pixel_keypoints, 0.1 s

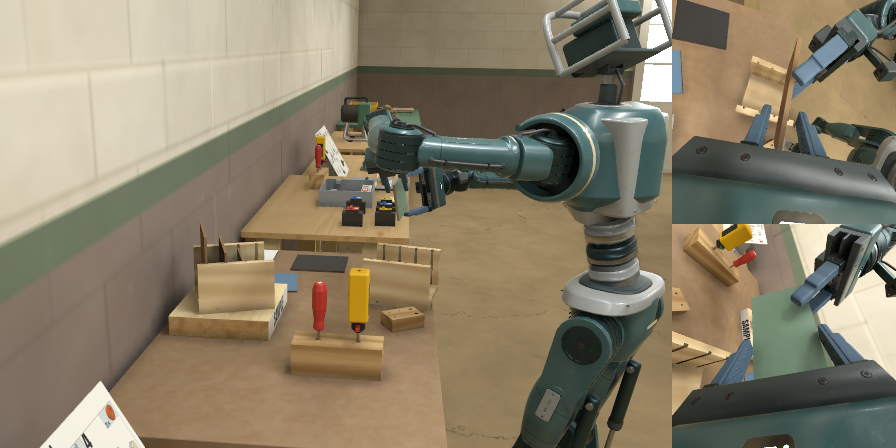R 184 -77 1818, -78 25 -58, -15 -97 -21, 91. L 154 -95 1760, 26 66 71, 96 -9 -27, 36. Base. Camera 680, 1 -97 -25

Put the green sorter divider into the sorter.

R600440500572484499566426500 L551393502571443502550446502 B500500500
